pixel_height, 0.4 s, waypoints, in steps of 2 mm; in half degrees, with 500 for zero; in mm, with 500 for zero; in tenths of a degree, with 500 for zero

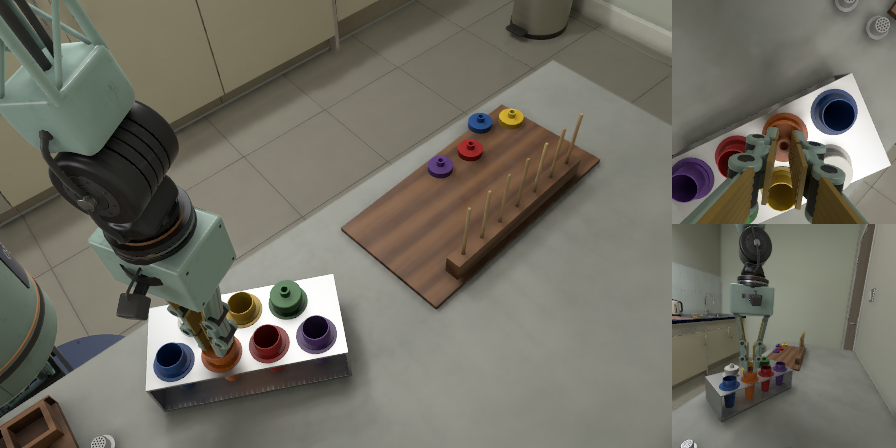R -228 698 366, 0 100 0, -91 0 41, 14. Base. Camera 1633, -7 79 61, 100 9 0

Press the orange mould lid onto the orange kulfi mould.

R214337464500500500495 B500500500
